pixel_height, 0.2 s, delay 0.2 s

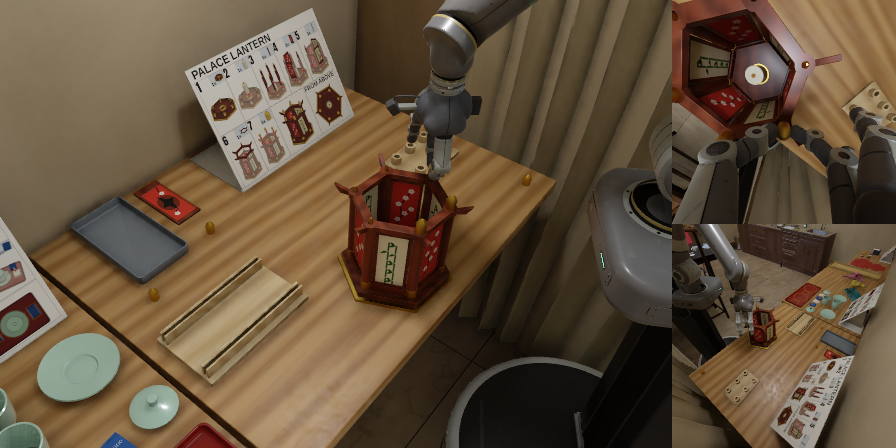R 200 741 938, 0 100 3, -3 -3 100, 14, tips 0 -20 175, 30 94 177, 0 17 177, -30 94 176. Base. Camera 969, 1 69 72, 100 -2 0

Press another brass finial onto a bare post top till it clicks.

R432168217500500500486t500522490i500500500m500466482r500500500 B500500500
